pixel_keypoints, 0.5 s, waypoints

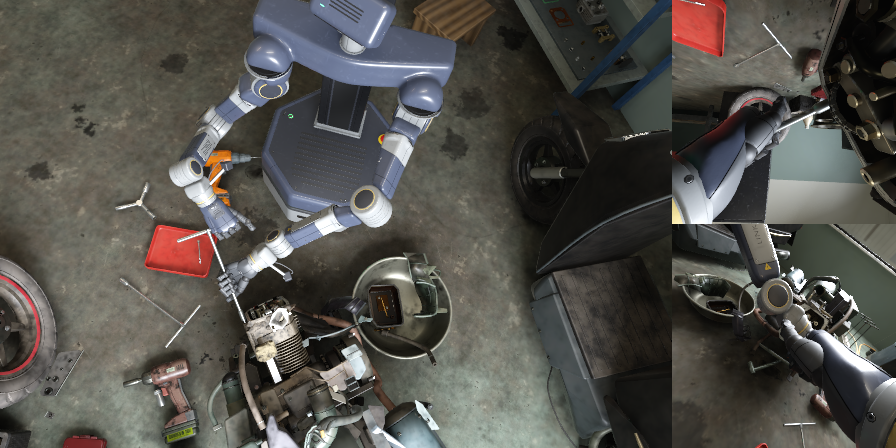R -305 18 1328, 10 44 89, 61 68 -40, 0, tips 56 99 78, 23 48 58, 5 46 55, -12 45 57, -29 43 57. L -333 220 1255, -48 66 -57, 68 -13 -73, 0, tips 54 -100 78, 23 -47 56, 5 -45 53, -12 -42 47, -30 -42 44. Base. Camera 1641, 11 -37 -92

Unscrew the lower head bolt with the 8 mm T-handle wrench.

R390478508394506503398512505t500500500i500502497m500502497r500502497l500501497 L410567502387612502383612502t500500500i500498499m500497499r500497499l500498500 B500500500
